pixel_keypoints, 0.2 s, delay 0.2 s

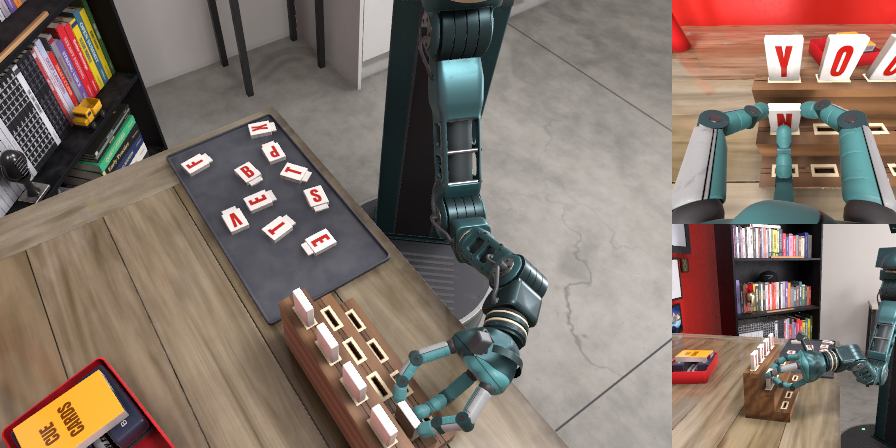R 111 256 709, -78 62 0, -30 -37 88, 31, tips 0 -29 152, 26 15 152, -11 6 147. Base. Camera 1587, -1 -61 -79

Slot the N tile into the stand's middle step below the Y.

R648697503585792514574766493t500517493i478487490m507496496 B500500500
